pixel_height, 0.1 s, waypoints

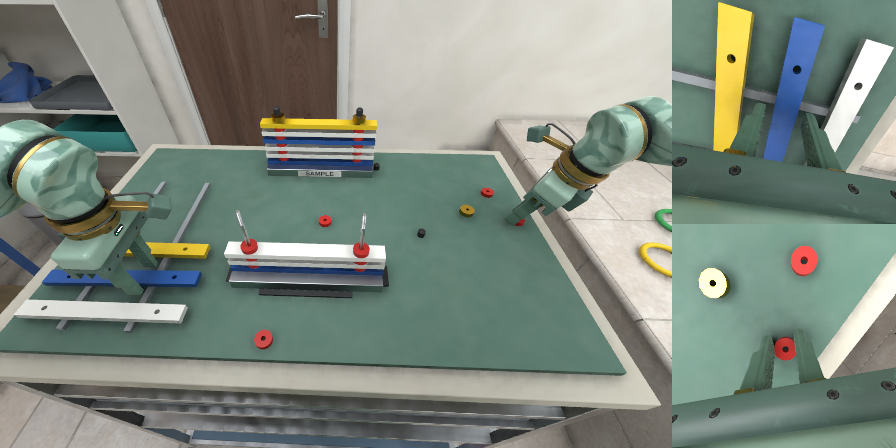R 356 397 403, -18 96 22, 73 -1 68, 23. L -311 388 258, 0 100 1, -1 1 -100, 41. Base. Head -4 46. Camera 425, 0 73 69, 100 0 0

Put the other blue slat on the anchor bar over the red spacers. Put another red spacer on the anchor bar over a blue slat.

R516213029499499500495 L141275032500500499500 B500500500 E497500
